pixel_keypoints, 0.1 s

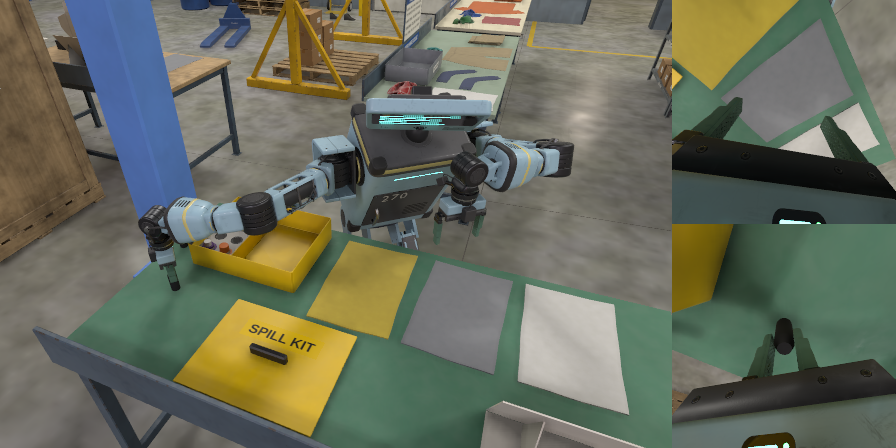R -511 158 1376, 1 80 60, 38 55 -75, 27. L 333 32 1216, 1 81 59, 96 -18 23, 110. Base. Camera 996, -1 -81 -59

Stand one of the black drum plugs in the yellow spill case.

R328528498336567495337578500 L625461500 B500500500
